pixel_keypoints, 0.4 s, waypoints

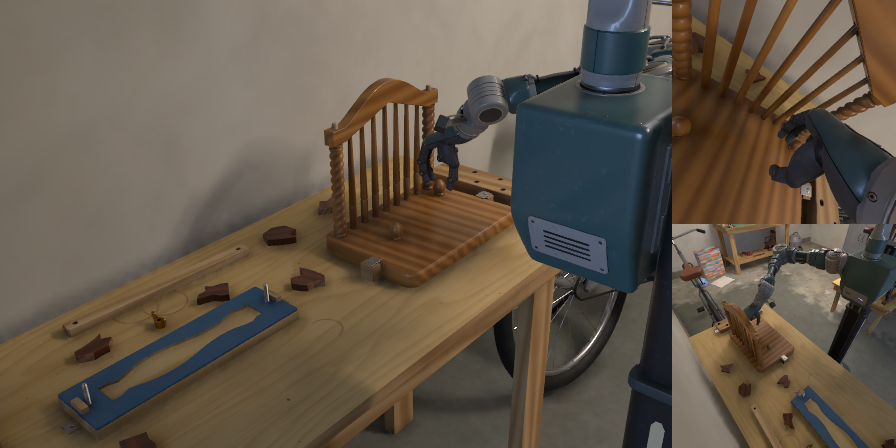R 216 -93 1579, 4 88 47, -62 -35 70, 44, tips 15 17 124, 24 76 125, 6 76 126, -10 40 66, -21 39 59. Base. Camera 1558, -5 -89 -46

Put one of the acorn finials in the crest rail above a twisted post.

R613338504619424511593410503t500500500r500500500l501500499 B500500500
